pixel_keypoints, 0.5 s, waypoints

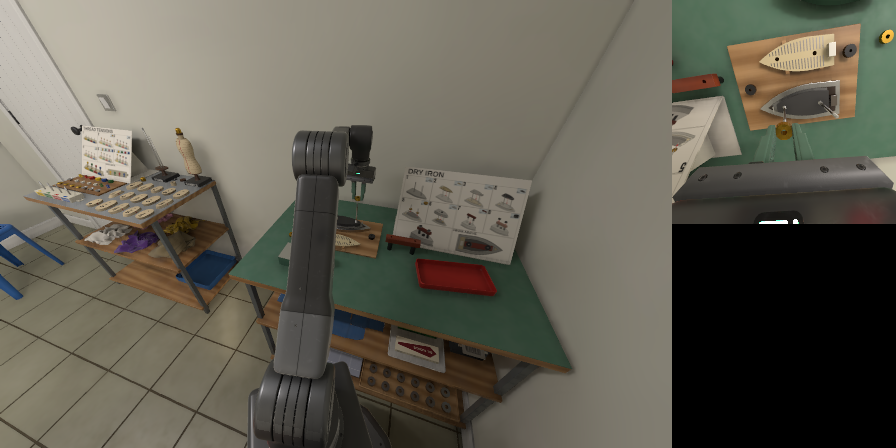R 87 -109 879, 0 80 60, -94 -20 27, 22. Camera 603, 0 -80 -60

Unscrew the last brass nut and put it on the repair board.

R529418443527466444525462449
